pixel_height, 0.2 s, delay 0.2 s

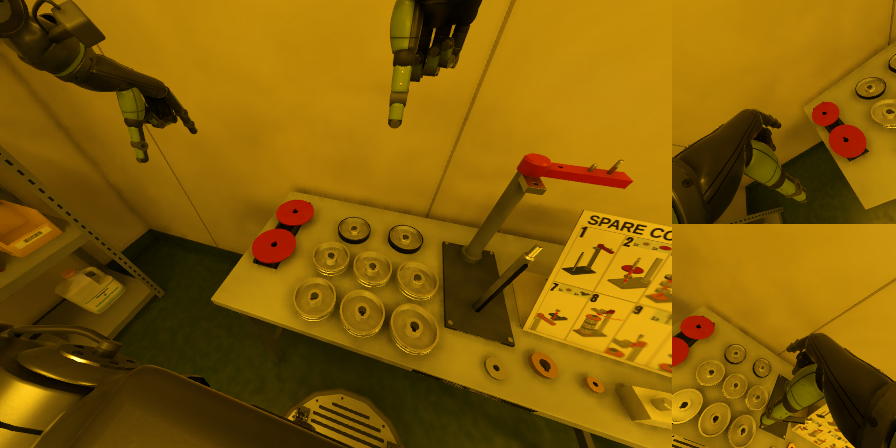R 84 94 316, -1 100 0, 29 0 96, 72, tips 15 -12 123, 16 106 124, 6 43 74, -10 40 66, -21 39 60. L -309 189 403, 0 100 0, -30 0 -96, 71, tips 15 12 123, 15 -105 124, 6 -43 74, -10 -40 66, -21 -39 60. Base. Head 17 45. Camera 567, 0 71 70, 100 0 0

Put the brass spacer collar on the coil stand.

R432118452501501504483t500512501i500489501m500500500r500500500l499500501 L169140379500500500501t500500500i500500501m500500500r500500500l499500500
